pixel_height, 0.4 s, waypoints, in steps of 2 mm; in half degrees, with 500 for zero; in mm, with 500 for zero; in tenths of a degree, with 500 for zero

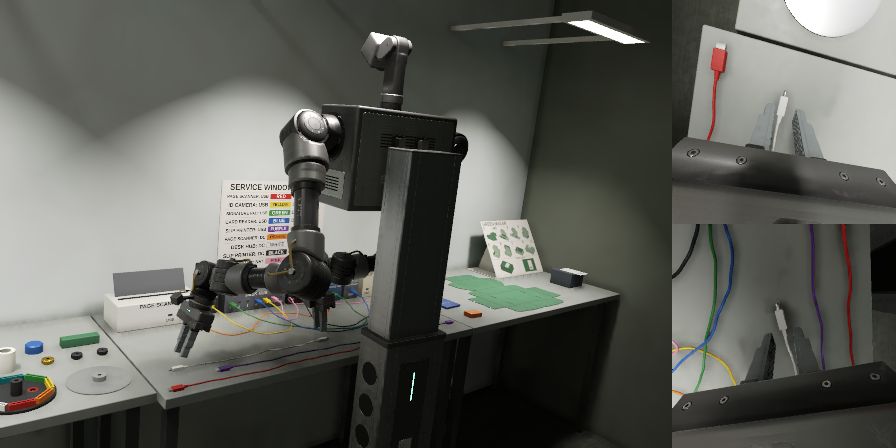R 12 621 1676, 14 98 11, 61 0 -79, 24. L -345 621 1397, -27 94 -22, -63 0 77, 24. Base. Camera 1436, 2 17 98, 99 -10 0

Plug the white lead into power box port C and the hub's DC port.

R321336387501499498497 L179363388503499497497 B500500500
